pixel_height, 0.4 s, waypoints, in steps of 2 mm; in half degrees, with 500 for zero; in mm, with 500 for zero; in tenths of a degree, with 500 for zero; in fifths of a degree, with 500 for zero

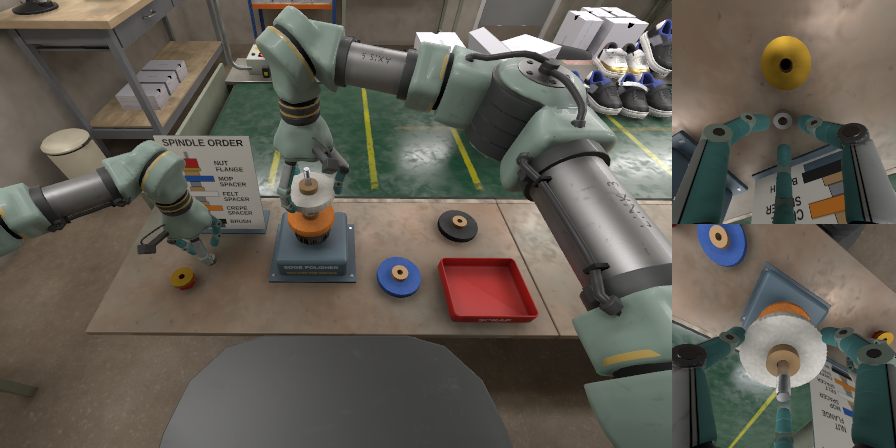R -53 383 406, 0 100 0, -100 0 -1, 91, tips 0 -55 147, 46 26 146, -45 26 147. L -301 554 381, 0 100 0, -100 0 0, 37, tips 0 27 147, 23 -13 146, -23 -13 146. Base. Head 0 50. Camera 1384, 0 77 64, 100 0 0

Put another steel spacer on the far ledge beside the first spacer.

R308148546500500500485t500512499i478488496m521488496 L213229454500500482501i500500500m500500500 B500500500 E500499
